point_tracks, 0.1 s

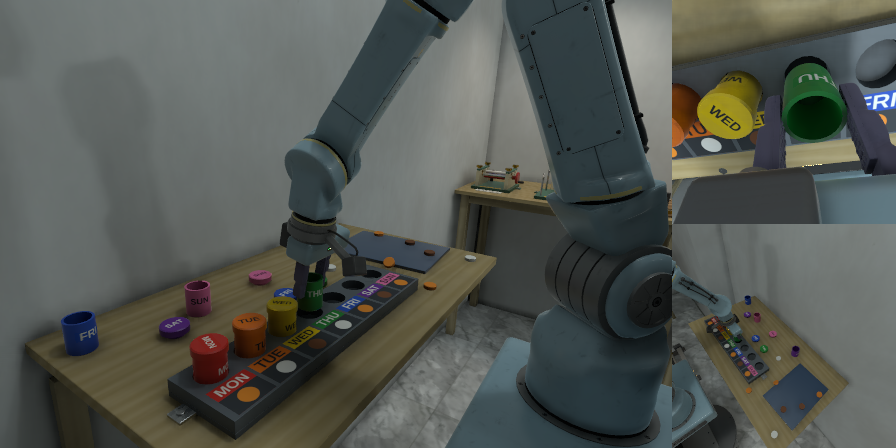R -51 96 627, -18 91 38, 57 -22 79, 38. Base. Camera 343, 3 -96 -28
0: (313.4, 213.5, 0.582)
1: (288.2, 293.7, 0.604)
2: (312.8, 280.4, 0.650)
base: (0.000, 0.000, 0.000)

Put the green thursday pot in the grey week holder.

0: (312.8, 222.5, 0.585)
1: (288.9, 301.3, 0.609)
2: (311.1, 288.7, 0.651)
